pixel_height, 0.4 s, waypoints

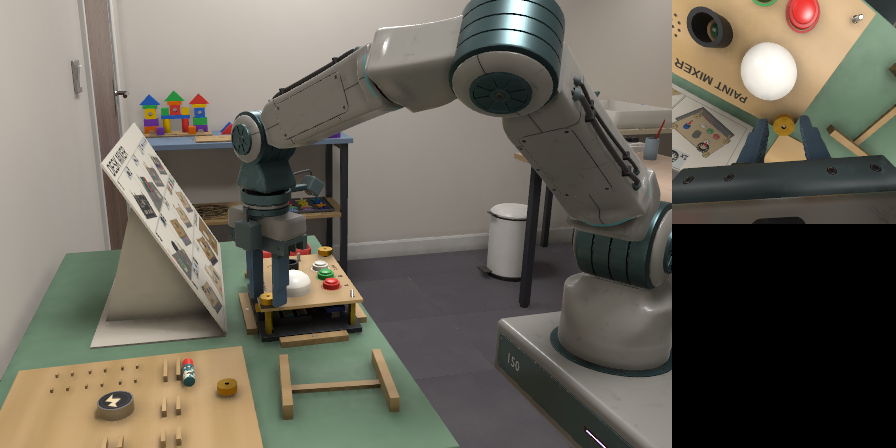R -97 349 821, -1 100 0, 77 0 -64, 36. Base. Camera 423, 0 29 96, 100 0 0

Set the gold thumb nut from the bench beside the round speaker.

R265264112500461500500 B500500500
